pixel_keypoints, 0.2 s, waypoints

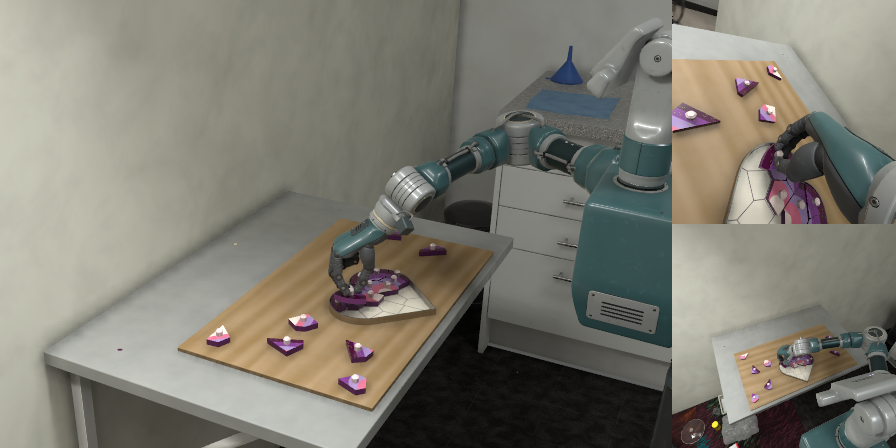R 31 122 1644, -2 91 41, -100 0 -3, 6, tips 16 36 124, 24 57 125, 7 56 126, -10 42 56, -22 41 51. Base. Camera 849, 2 -91 -41

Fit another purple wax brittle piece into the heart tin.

R520521495523605495513605496t500508497i499497499m500496498r500500500l501500500 B500500500
